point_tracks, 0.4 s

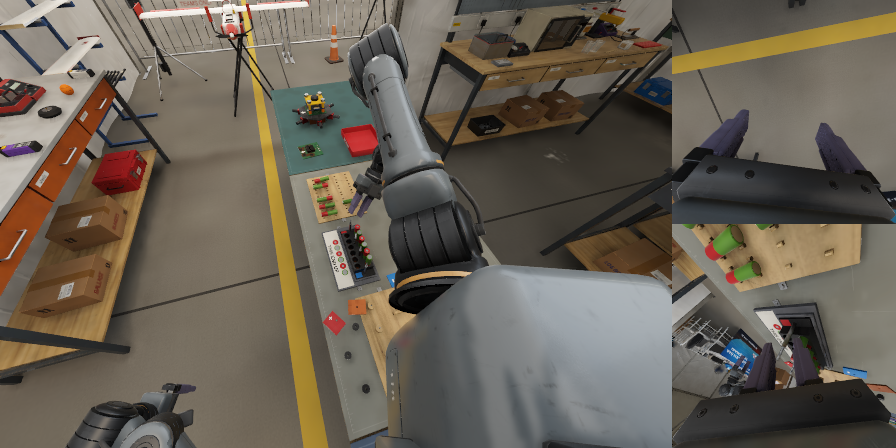R 70 -44 785, -44 84 32, 87 30 40, 27. L -375 455 531, 0 57 82, -8 82 -57, 94. Base. Head -85 55. Camera 716, 0 -57 -82
0: (371.8, 179.5, 0.747)
1: (349.5, 208.3, 0.776)
2: (360.6, 212.6, 0.794)
10: (140.9, 423.3, 0.432)
11: (164.6, 448.4, 0.499)
12: (187.8, 385.4, 0.563)
base: (0.000, 0.000, 0.000)
head: (-1.490, 0.964)

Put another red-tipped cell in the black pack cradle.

0: (370.2, 179.6, 0.753)
1: (347.5, 207.8, 0.781)
2: (356.9, 210.5, 0.810)
10: (140.7, 423.5, 0.432)
11: (164.5, 448.6, 0.498)
12: (187.8, 385.5, 0.563)
head: (-1.488, 0.964)
